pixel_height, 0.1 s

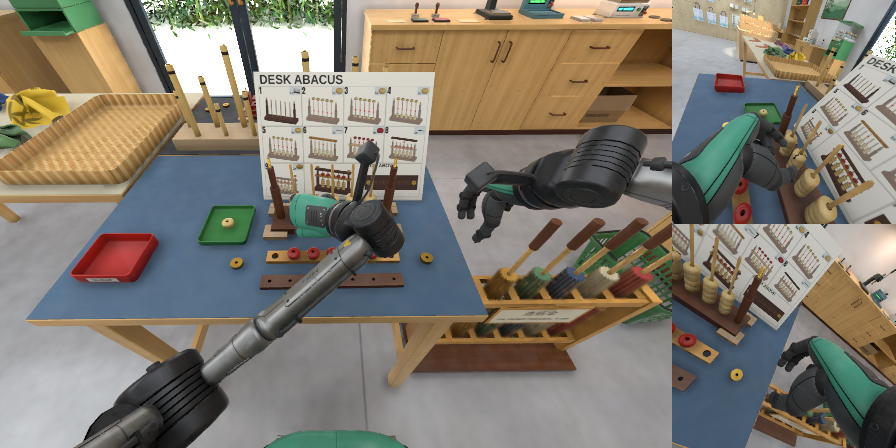R 248 350 320, 0 100 -1, 0 1 100, 41, tips 15 19 125, 24 74 125, 6 75 126, -10 40 65, -22 39 59. L -43 368 397, 2 62 78, 100 3 -6, 20, tips 15 -22 124, 15 -71 125, 6 -43 74, -10 -40 66, -21 -39 60. Base. Camera 474, 0 74 67, 100 0 0

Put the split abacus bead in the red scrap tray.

R471223123t500500500i500500500m500500500r500500500l500500499 L315200098502494497501t500499500i500500500m501500501r499500500l500500500 B500500500
